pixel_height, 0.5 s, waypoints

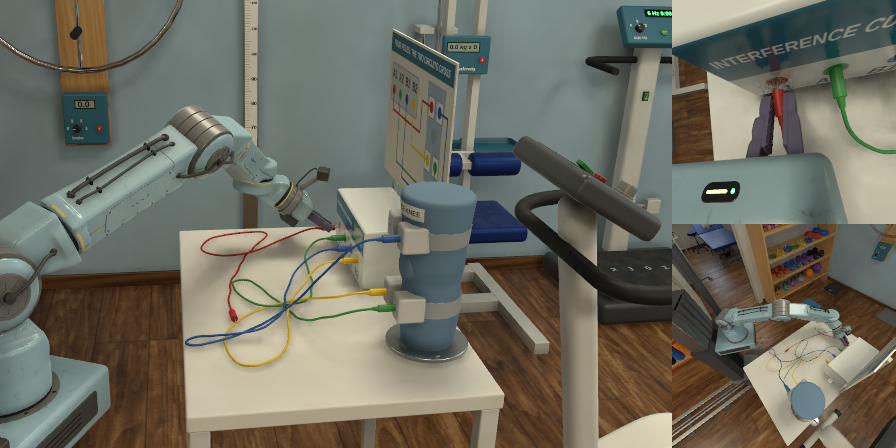R 3 620 1648, 78 61 15, 18 1 -98, 11. Base. Camera 673, 1 35 94, 100 -4 0

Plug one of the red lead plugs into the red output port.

R334224053500500500489
